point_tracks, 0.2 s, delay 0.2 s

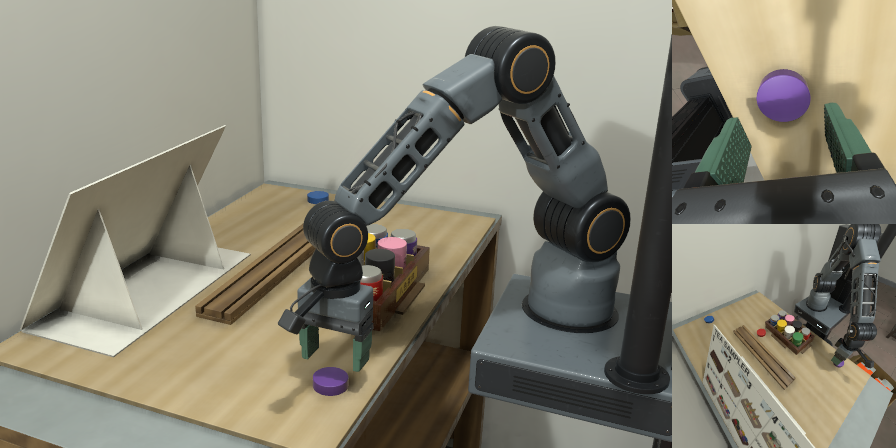R -1 185 1100, 0 93 36, -91 -15 39, 70. Base. Camera 1444, 0 -93 -38
0: (334.4, 275.9, 1.056)
1: (363.1, 357.9, 1.082)
2: (306.7, 344.4, 1.117)
base: (0.000, 0.000, 0.000)

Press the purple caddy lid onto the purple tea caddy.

0: (332.7, 288.6, 1.063)
1: (361.3, 369.8, 1.089)
2: (305.3, 356.0, 1.124)
